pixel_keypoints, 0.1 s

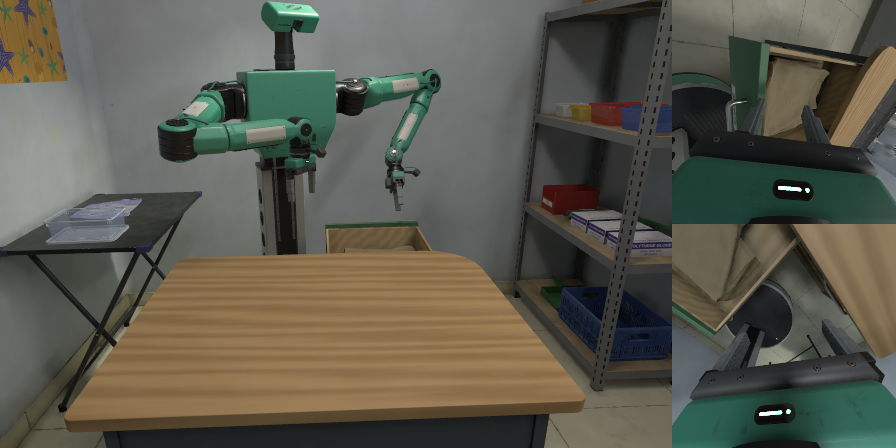R -111 -99 1491, 2 95 33, -50 29 -81, 108. L 248 -74 1796, 6 94 -33, 2 -33 -94, 55. Base. Camera 1347, -2 -95 -32

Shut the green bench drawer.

R456395489470444487444456491 L554432521558465516555477514 B500500500
